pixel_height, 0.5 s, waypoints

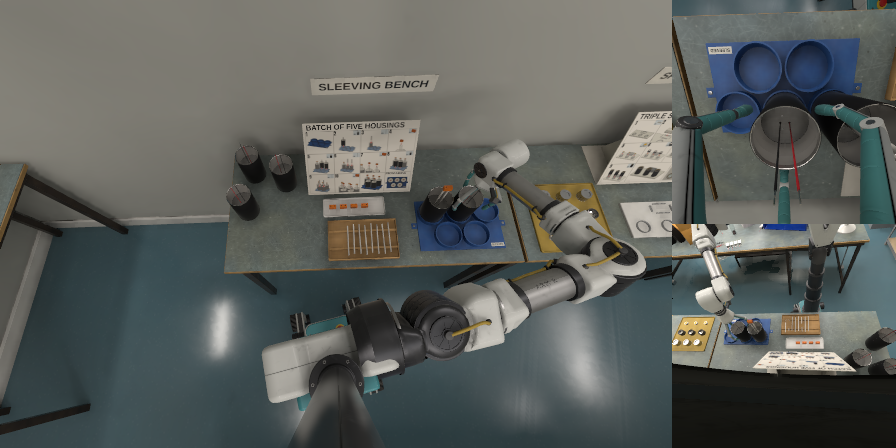R 480 1036 491, 0 100 0, -87 0 49, 107, tips 0 -60 199, 52 30 200, -52 30 200. Base. Camera 1158, -1 93 36, 100 1 0

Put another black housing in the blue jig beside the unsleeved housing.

R472194165500500500504t500497500i503501499m497501499 B500500500
